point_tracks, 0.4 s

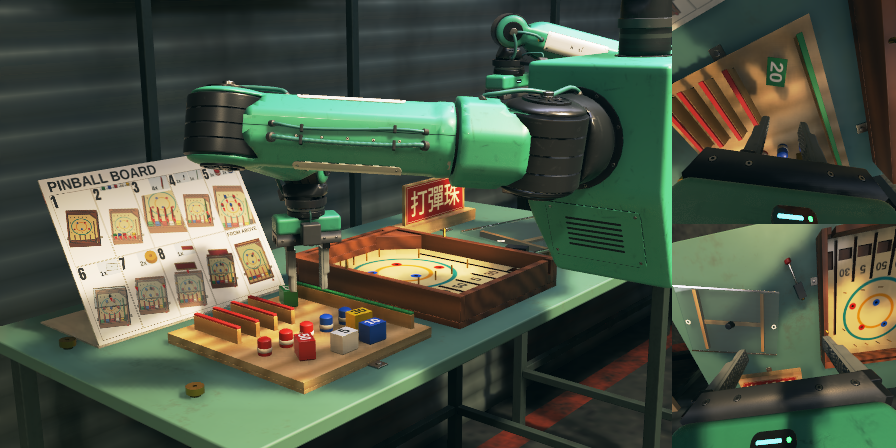R 363 -195 1934, 2 97 24, -67 19 -72, 110. L -48 101 1576, 2 97 23, 97 -8 23, 43. Base. Camera 519, -2 -97 -23
0: (508.0, 73.3, 1.905)
1: (522.9, 127.0, 1.981)
2: (490.0, 134.4, 1.888)
10: (305.1, 213.9, 1.548)
11: (324.8, 280.1, 1.583)
12: (289.3, 283.4, 1.569)
base: (0.000, 0.000, 0.000)

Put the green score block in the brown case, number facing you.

0: (508.1, 73.3, 1.906)
1: (523.0, 126.9, 1.981)
2: (490.1, 134.4, 1.888)
10: (300.7, 210.6, 1.560)
11: (320.3, 276.4, 1.595)
12: (285.1, 279.7, 1.580)
